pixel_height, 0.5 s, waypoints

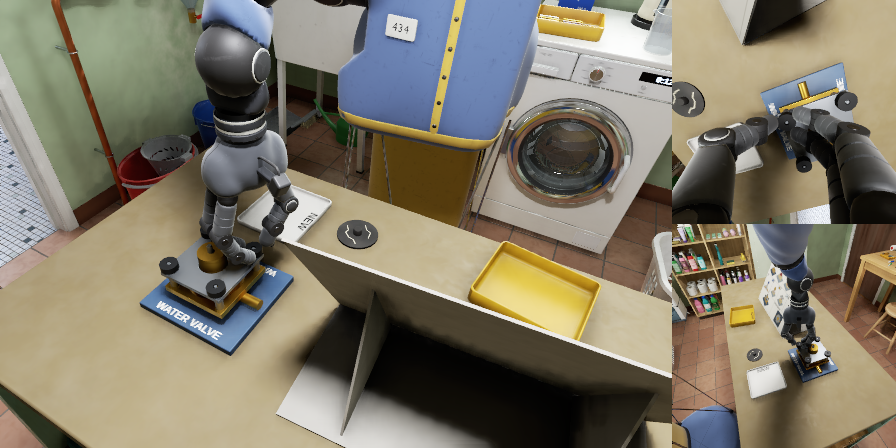R -104 454 476, 0 100 0, -79 0 -61, 17, tips 0 -19 177, 15 20 178, -15 20 178. Camera 552, 2 66 75, 100 -3 0

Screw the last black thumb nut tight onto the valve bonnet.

R254241094500511500483t500513496i500491497m500491498
